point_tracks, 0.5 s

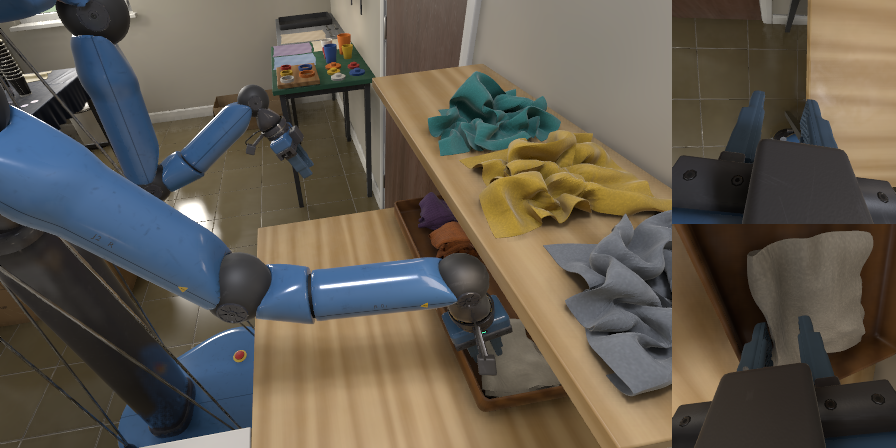R 271 228 665, 41 67 62, 90 -40 -17, 28. L -81 -154 1009, 53 65 54, -2 65 -76, 37. Base. Camera 668, -8 -76 -65
0: (472.7, 314.8, 0.590)
1: (471.4, 352.8, 0.669)
2: (497.1, 343.8, 0.661)
10: (278.7, 133.2, 0.944)
11: (304.7, 172.8, 0.987)
12: (306.5, 161.7, 1.030)
base: (0.000, 0.000, 0.000)

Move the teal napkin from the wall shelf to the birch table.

0: (461.9, 305.1, 0.567)
1: (467.6, 339.9, 0.650)
2: (497.5, 334.2, 0.630)
10: (278.7, 133.1, 0.944)
11: (304.7, 172.8, 0.987)
12: (306.5, 161.7, 1.030)
